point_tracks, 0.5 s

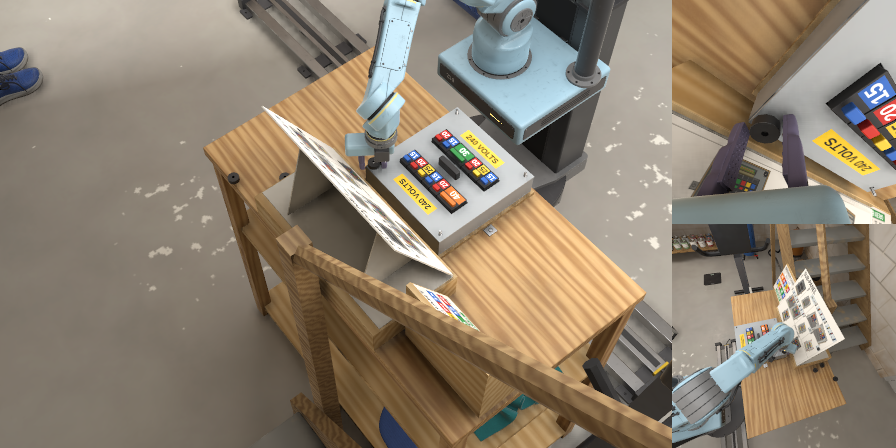R 101 -136 1897, 5 54 84, 100 -5 -3, 37. Base. Camera 1613, -6 -54 -84
0: (379.9, 127.6, 1.796)
1: (367.6, 162.4, 1.898)
2: (393.2, 161.2, 1.896)
base: (0.000, 0.000, 0.000)

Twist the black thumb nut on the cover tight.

0: (375.2, 123.2, 1.804)
1: (369.6, 166.3, 1.893)
2: (382.6, 148.6, 1.917)
